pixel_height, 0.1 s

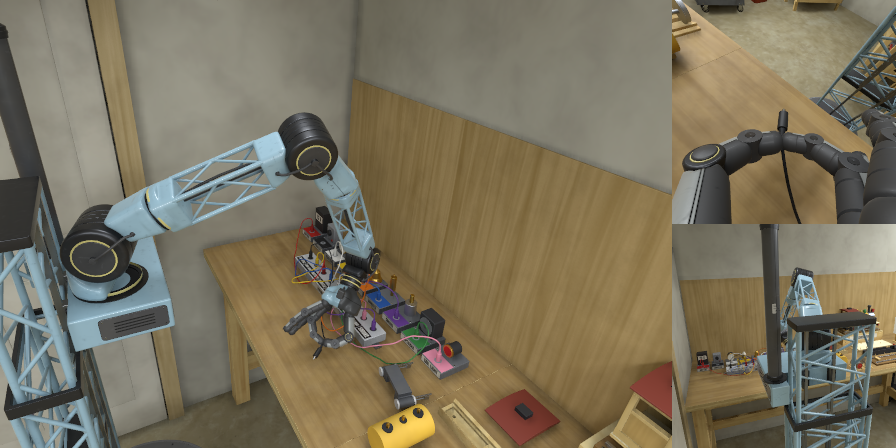R 2 892 943, -41 64 -65, -90 -16 40, 0, tips 0 -13 158, 30 101 173, 0 6 161, -30 101 173. Base. Camera 973, 2 47 88, 100 -5 0

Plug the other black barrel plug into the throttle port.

R315326112500500500501t500511493i500497502m500482487r500496502
